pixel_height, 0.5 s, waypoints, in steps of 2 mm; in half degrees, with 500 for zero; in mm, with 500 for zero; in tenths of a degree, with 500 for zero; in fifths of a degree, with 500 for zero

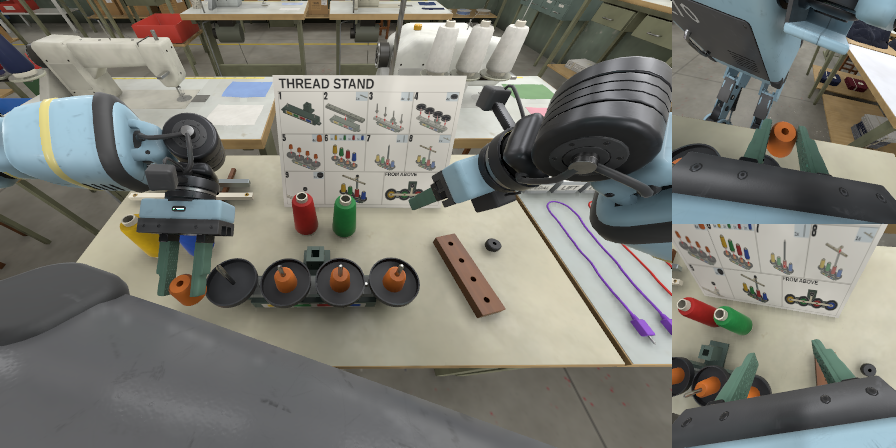R 173 279 271, -19 87 45, 92 0 39, 74. L -215 304 119, -3 50 -87, -100 -1 3, 34. Base. Head 17 53. Camera 1220, 0 80 60, 100 0 0

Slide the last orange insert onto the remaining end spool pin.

R369184464501489501500 L204252465499556500486 B500500500
